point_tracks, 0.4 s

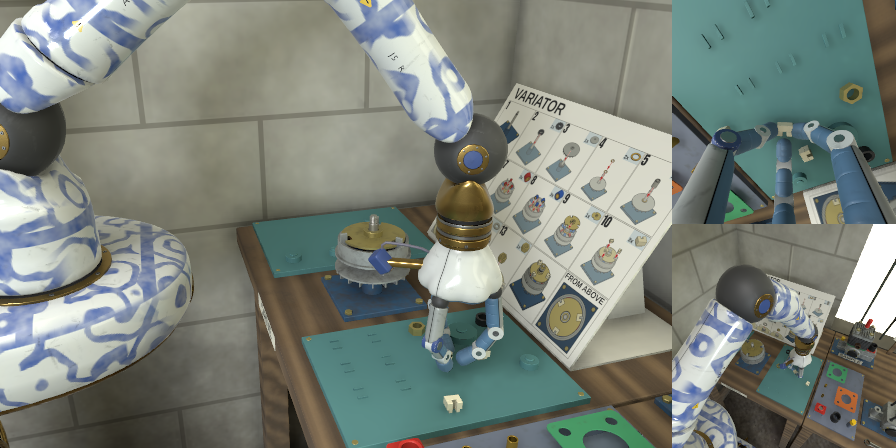R 139 154 738, 0 92 39, 66 -30 69, 13, tips 0 -16 146, 14 10 146, -9 6 144. Base. Camera 1265, 0 -92 -40
0: (459.8, 262.6, 0.691)
1: (444.7, 359.1, 0.727)
2: (459.5, 346.8, 0.749)
3: (0.000, -0.016, 0.146)
4: (0.014, 0.010, 0.146)
5: (-0.009, 0.006, 0.144)
base: (0.000, 0.000, 0.000)

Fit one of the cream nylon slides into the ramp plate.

0: (453.9, 228.3, 0.686)
1: (440.6, 324.5, 0.727)
2: (451.2, 318.4, 0.739)
3: (0.000, -0.011, 0.144)
4: (0.010, 0.006, 0.144)
